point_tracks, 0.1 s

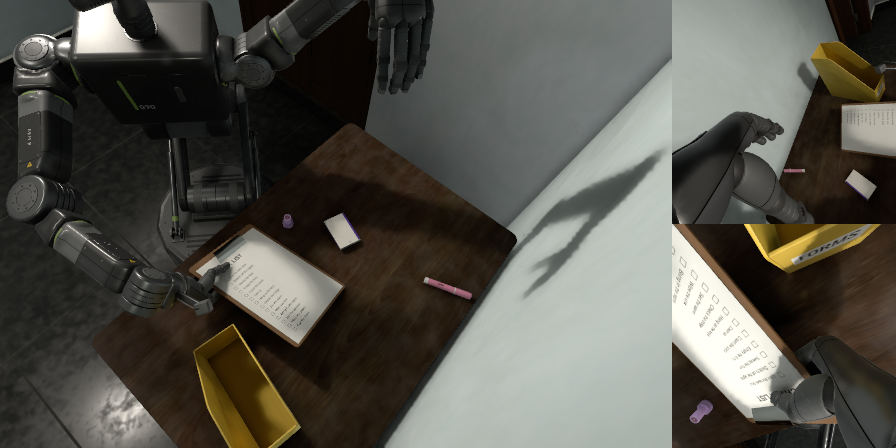R -256 106 885, 39 -52 76, -8 81 59, 0, tips 16 39 124, 24 53 125, 2 49 125, -12 46 120, -27 49 109. L 66 -250 578, -7 48 88, -12 -88 47, 96, tips 15 12 123, 21 -106 124, 4 -106 125, -13 -107 122, -28 -104 102. Camera 903, 7 -48 -88
0: (189.1, 304.4, 0.793)
1: (223.8, 265.7, 0.879)
2: (224.6, 272.1, 0.891)
3: (0.016, 0.039, 0.124)
4: (0.024, 0.053, 0.125)
5: (0.002, 0.049, 0.125)
6: (-0.012, 0.046, 0.120)
7: (-0.027, 0.049, 0.109)
10: (394.9, -26.0, 0.473)
11: (372.1, 32.4, 0.605)
12: (385.5, 84.4, 0.551)
13: (0.015, 0.012, 0.123)
14: (0.021, -0.106, 0.124)
15: (0.004, -0.106, 0.125)
16: (-0.013, -0.107, 0.122)
17: (-0.028, -0.104, 0.102)

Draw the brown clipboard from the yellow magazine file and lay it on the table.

0: (187.9, 307.8, 0.800)
1: (222.9, 270.3, 0.888)
2: (223.5, 276.8, 0.899)
3: (0.010, 0.068, 0.109)
4: (0.019, 0.036, 0.116)
5: (0.005, 0.039, 0.119)
6: (-0.011, 0.043, 0.119)
7: (-0.028, 0.050, 0.109)
10: (394.8, -26.1, 0.473)
11: (372.1, 32.3, 0.605)
12: (385.5, 84.3, 0.551)
